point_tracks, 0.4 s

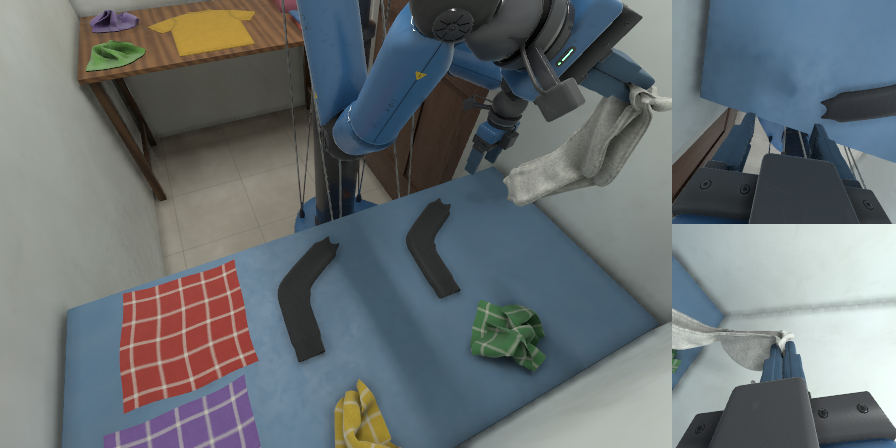R 308 -149 347, 93 21 30, 37 -57 -74, 5. L 379 -161 860, -2 61 79, -82 44 -36, 68. Base. Camera 1444, 2 -61 -79
0: (543.2, 38.0, 0.311)
1: (615.3, 91.7, 0.356)
2: (639.7, 70.5, 0.338)
10: (499.4, 122.4, 0.764)
11: (468.7, 167.9, 0.844)
12: (491.2, 155.3, 0.876)
base: (0.000, 0.000, 0.000)

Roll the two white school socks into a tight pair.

0: (543.0, 38.2, 0.311)
1: (617.8, 89.5, 0.354)
2: (637.1, 72.7, 0.339)
10: (499.5, 122.4, 0.764)
11: (468.8, 167.9, 0.844)
12: (491.2, 155.3, 0.876)
